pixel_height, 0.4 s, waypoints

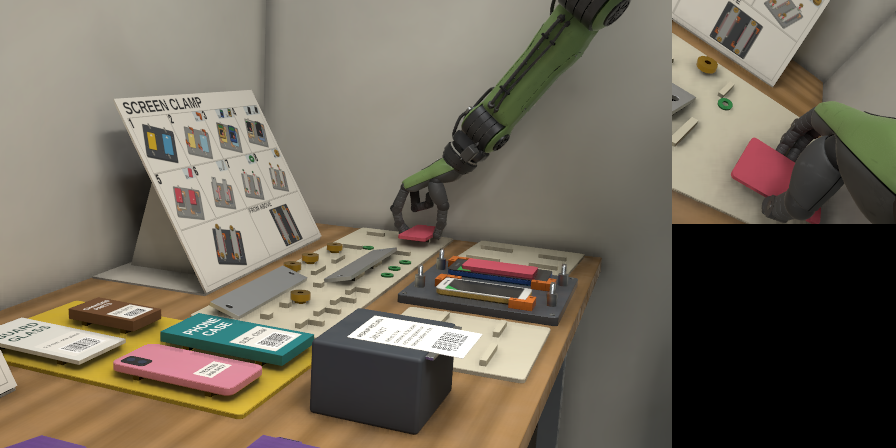R 164 317 1514, -1 100 2, -90 -2 44, 48, tips 15 12 124, 24 75 125, 7 75 125, -10 41 59. Base. Camera 345, 1 20 98, 100 -4 0

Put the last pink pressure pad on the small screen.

R431225044493508492485t501509500i500496499m500495499r500501498 B500500500
